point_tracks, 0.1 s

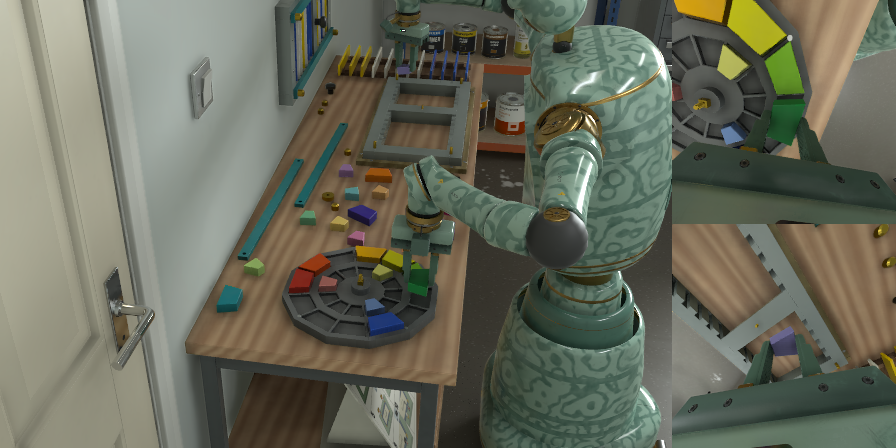R 194 -440 2261, 1 84 54, -84 -29 47, 32. L 160 101 1560, -1 85 53, 98 12 -18, 36. Base. Camera 973, -1 -85 -53
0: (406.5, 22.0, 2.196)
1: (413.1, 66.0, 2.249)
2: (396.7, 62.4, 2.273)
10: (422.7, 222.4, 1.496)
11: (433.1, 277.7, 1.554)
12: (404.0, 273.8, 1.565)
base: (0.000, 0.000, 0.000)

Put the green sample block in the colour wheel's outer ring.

0: (406.3, 22.1, 2.197)
1: (410.8, 65.6, 2.252)
2: (398.6, 62.9, 2.270)
10: (424.9, 224.2, 1.493)
11: (432.3, 278.9, 1.553)
12: (409.3, 276.3, 1.560)
